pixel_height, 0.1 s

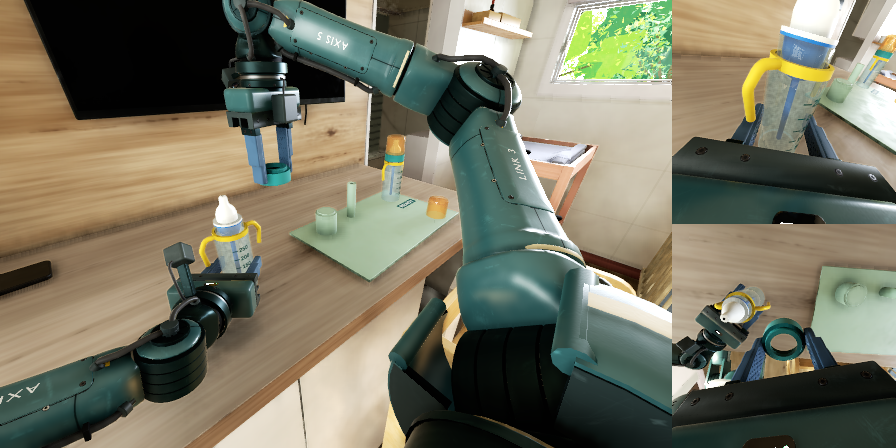R -102 131 423, 0 100 0, 47 0 88, 54. L -174 288 380, -2 16 99, 100 1 2, 55. Base. Head -49 29. Camera 336, 0 48 88, 100 0 0

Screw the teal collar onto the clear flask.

R239169214500485500495 L237264046500500500487
